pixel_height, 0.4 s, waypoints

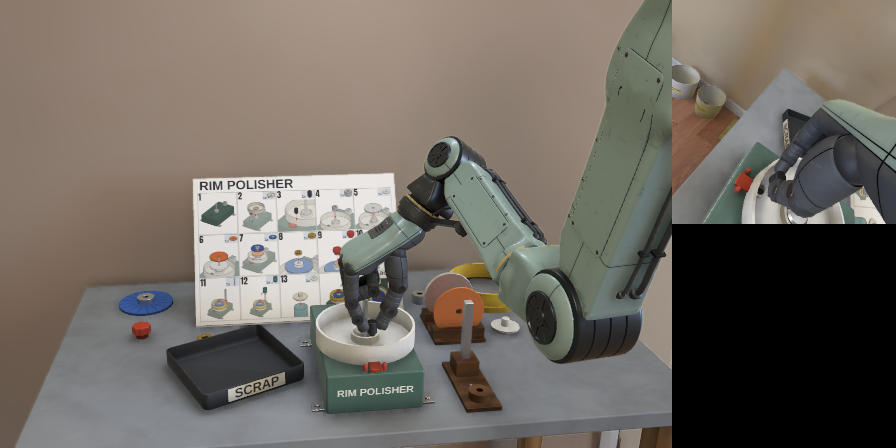R 57 508 997, 0 100 0, -99 0 -14, 1, tips 20 42 148, 22 69 150, 8 54 76, -14 51 68. Base. Camera 643, 0 34 94, 100 -1 0

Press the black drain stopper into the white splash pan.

R371325124501500501499t503517494i502483493m500499501r500500500 B500500500
